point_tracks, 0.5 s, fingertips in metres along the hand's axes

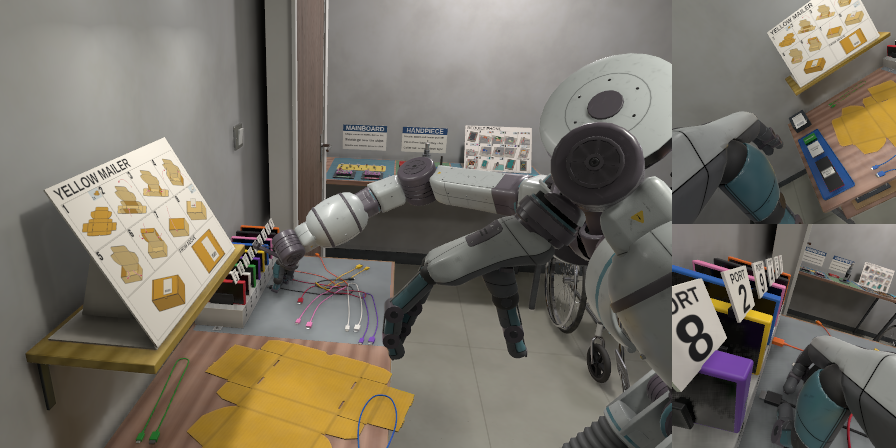R -194 217 1769, -28 87 40, 27 -33 91, 6, tips 24 39 133, 26 78 136, 9 54 93. L 145 141 626, -2 94 34, 100 4 -6, 119, tips 21 14 152, 30 -130 154, 6 -130 154. Base. Camera 825, 2 -94 -35
0: (286.5, 257.1, 1.722)
1: (276.4, 288.8, 1.757)
2: (279.2, 285.3, 1.781)
3 thumb: (0.024, 0.039, 0.133)
4 index: (0.026, 0.078, 0.136)
5 middle: (0.009, 0.054, 0.093)
10: (466.2, 248.1, 0.585)
11: (514.5, 343.6, 0.622)
12: (397.5, 336.8, 0.631)
13 thumb: (0.021, 0.014, 0.152)
14 index: (0.030, -0.130, 0.154)
15 middle: (0.006, -0.130, 0.154)
base: (0.000, 0.000, 0.000)

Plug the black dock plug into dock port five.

0: (286.4, 258.8, 1.724)
1: (276.3, 290.2, 1.761)
2: (279.0, 287.0, 1.784)
3 thumb: (0.024, 0.040, 0.134)
4 index: (0.026, 0.075, 0.135)
10: (466.9, 247.9, 0.585)
11: (515.2, 343.4, 0.622)
12: (398.1, 336.6, 0.631)
